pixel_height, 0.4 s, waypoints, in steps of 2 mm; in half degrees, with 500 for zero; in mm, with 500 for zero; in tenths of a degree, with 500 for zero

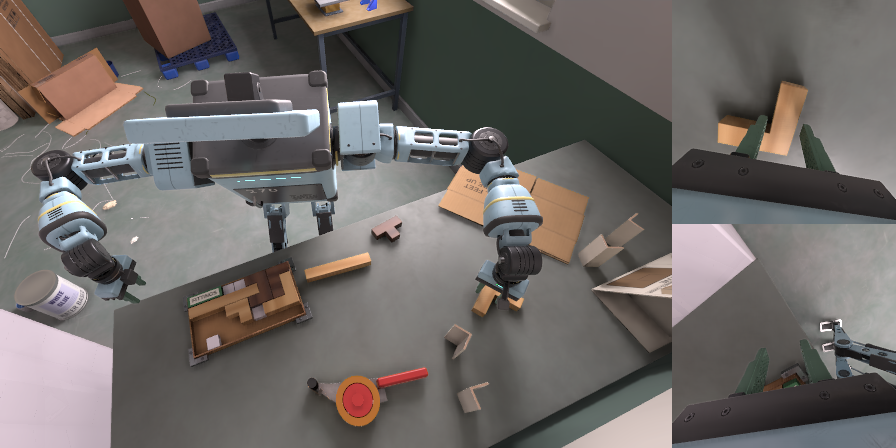R -634 829 353, -1 100 0, -3 0 100, 44. L 385 887 342, 0 100 0, -81 0 58, 47. Base. Camera 1731, -5 82 56, 100 6 0

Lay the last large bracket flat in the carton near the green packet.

R136290451 L486295415500500500499
